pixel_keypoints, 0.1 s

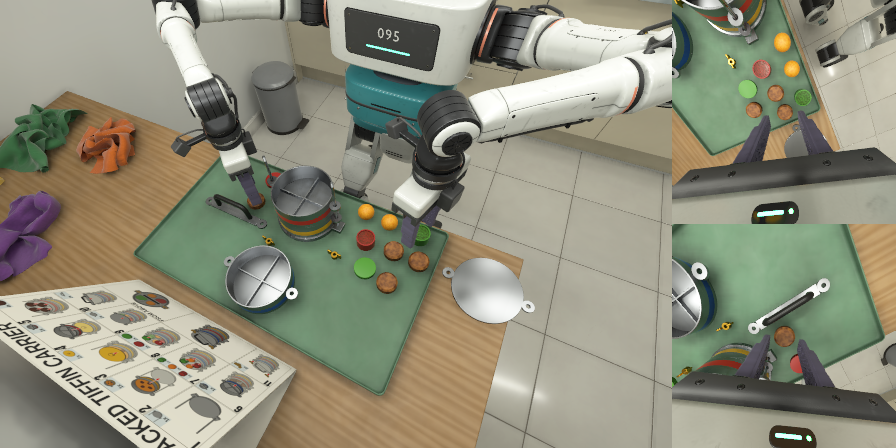R -201 -81 793, 8 52 85, -38 -77 50, 52. L 155 11 623, 8 51 86, 70 -64 32, 51. Base. Camera 679, -7 -51 -85

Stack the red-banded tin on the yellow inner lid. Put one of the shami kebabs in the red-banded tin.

R399397500 L595479548596511539574547542
